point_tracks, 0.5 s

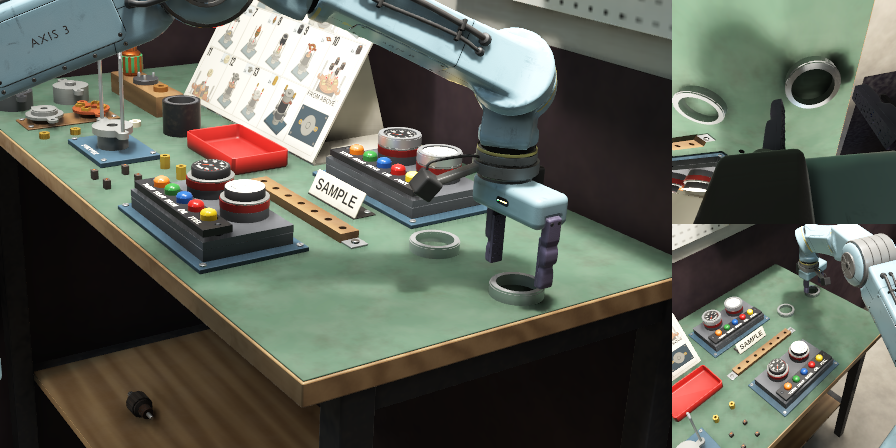R 175 30 1208, -3 93 36, 53 32 -78, 68. Camera 496, 3 -93 -36
0: (506.5, 144.2, 1.165)
1: (471.2, 237.4, 1.243)
2: (523.8, 265.0, 1.174)

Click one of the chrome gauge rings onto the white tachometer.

0: (507.1, 162.1, 1.174)
1: (472.1, 253.5, 1.251)
2: (524.4, 281.9, 1.183)
